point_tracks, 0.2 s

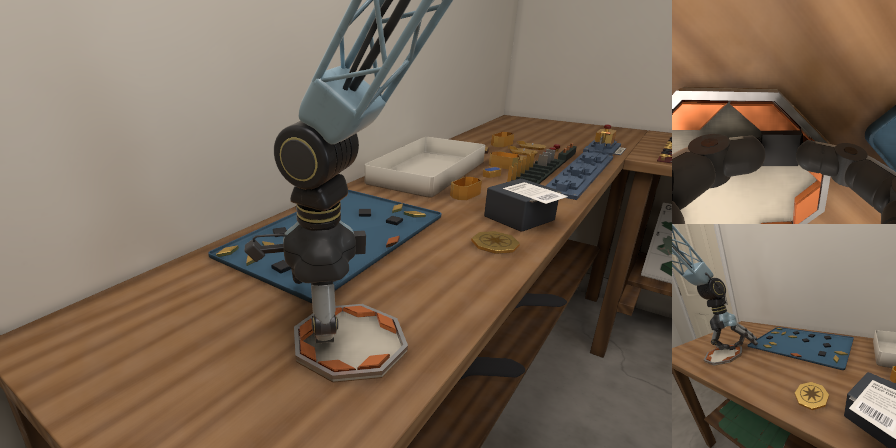R -22 148 722, 0 87 49, -11 -49 87, 21, tips 0 -26 158, 30 113 166, 0 19 160, -30 112 166. Camera 445, -2 -91 -41
0: (318.9, 253.5, 0.663)
1: (321.7, 328.0, 0.704)
2: (319.5, 310.1, 0.740)
3: (0.000, -0.026, 0.158)
4: (0.030, 0.113, 0.166)
5: (0.000, 0.019, 0.160)
6: (-0.030, 0.112, 0.166)

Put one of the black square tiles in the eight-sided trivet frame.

0: (318.7, 253.2, 0.664)
1: (320.7, 324.6, 0.711)
2: (319.2, 313.2, 0.734)
3: (0.000, -0.025, 0.158)
5: (0.000, 0.017, 0.159)
6: (-0.030, 0.113, 0.166)
